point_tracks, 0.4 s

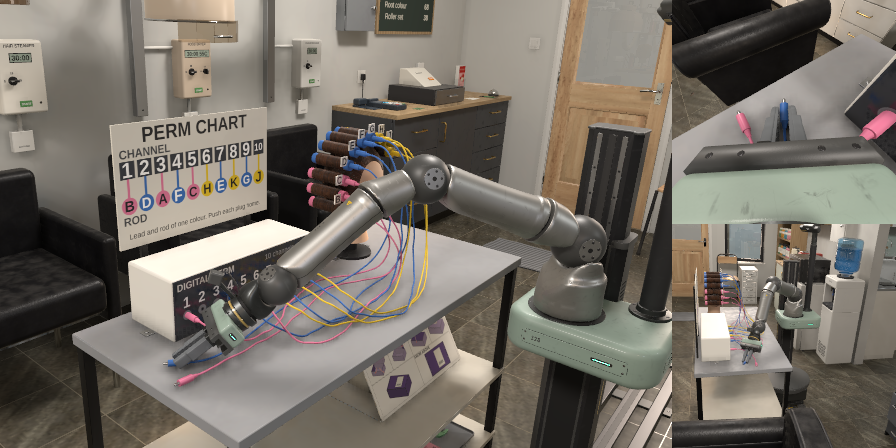R -289 250 1139, -79 60 -9, -33 -31 89, 12. Base. Camera 1429, 4 -95 -32
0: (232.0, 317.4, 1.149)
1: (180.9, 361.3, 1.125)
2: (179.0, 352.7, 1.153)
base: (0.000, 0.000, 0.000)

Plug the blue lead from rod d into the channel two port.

0: (232.5, 306.3, 1.128)
1: (179.1, 345.9, 1.120)
2: (179.3, 340.5, 1.139)
